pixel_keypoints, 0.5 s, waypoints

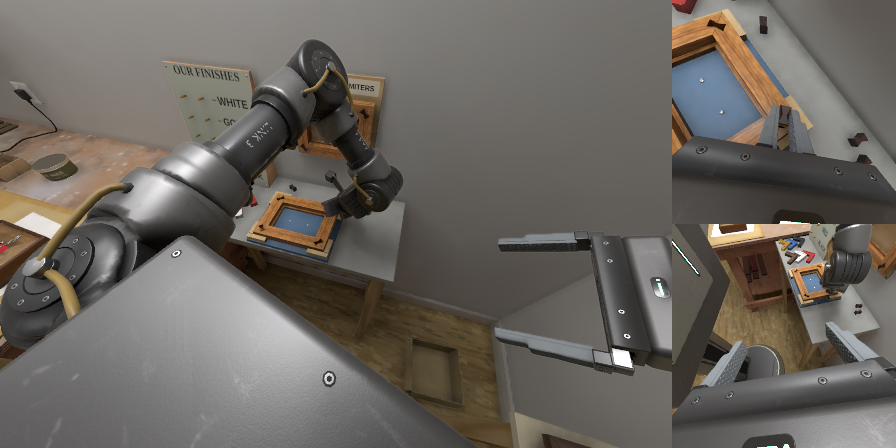R 216 78 279, -70 9 71, 37 -81 46, 110. L -11 -62 747, -32 -1 95, 88 -37 29, 15. Camera 609, 0 -62 -78

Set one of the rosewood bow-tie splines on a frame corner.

R842613501 L508469509498472505493475510
